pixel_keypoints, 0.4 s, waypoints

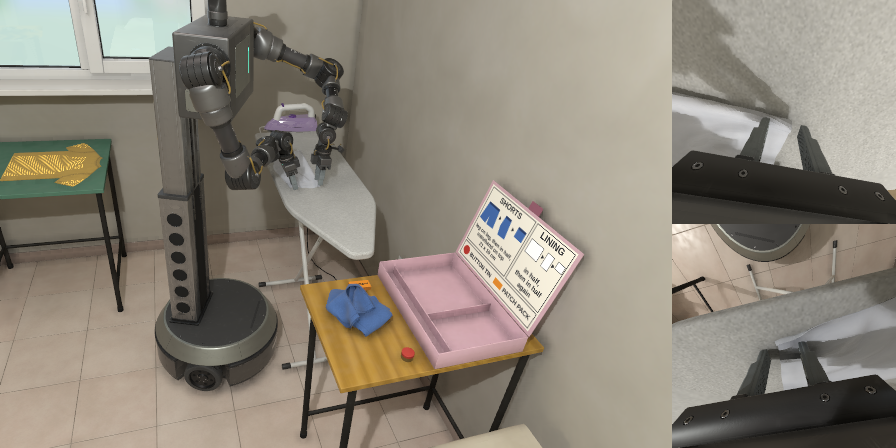R -176 -167 2041, 19 78 59, -31 -53 79, 40. L -72 -187 2058, -16 85 50, 30 53 -79, 40. Base. Camera 1049, 9 -84 -53

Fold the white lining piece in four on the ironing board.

R451402501460444500457434500 B500500500
